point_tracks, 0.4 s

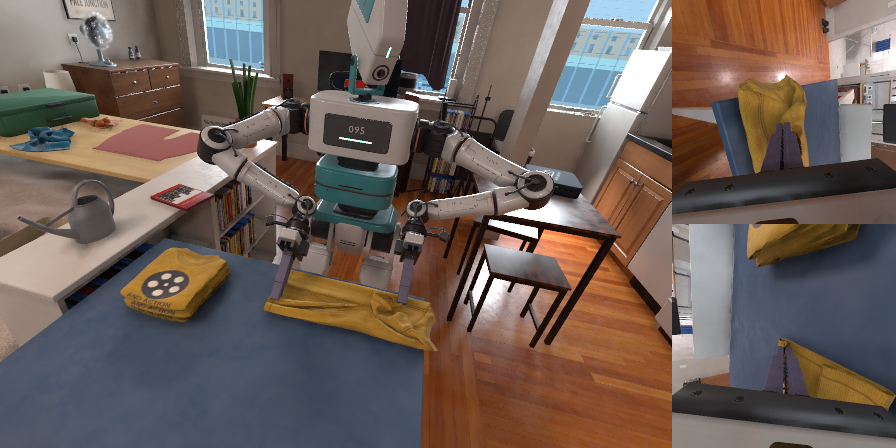R -155 186 860, -25 90 -36, 8 39 92, 4. L 175 199 871, -25 90 -36, -8 -39 -92, 2. Base. Camera 1442, 9 -86 -51
0: (289.0, 251.7, 0.903)
1: (274.3, 293.7, 0.849)
2: (276.5, 295.4, 0.871)
10: (408.8, 255.7, 0.914)
11: (401.7, 297.5, 0.861)
12: (400.8, 299.0, 0.881)
base: (0.000, 0.000, 0.000)

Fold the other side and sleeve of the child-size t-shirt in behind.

0: (289.2, 252.3, 0.907)
1: (274.4, 294.0, 0.852)
2: (276.3, 295.7, 0.871)
10: (410.2, 257.5, 0.924)
11: (403.3, 298.7, 0.869)
12: (402.5, 300.2, 0.887)
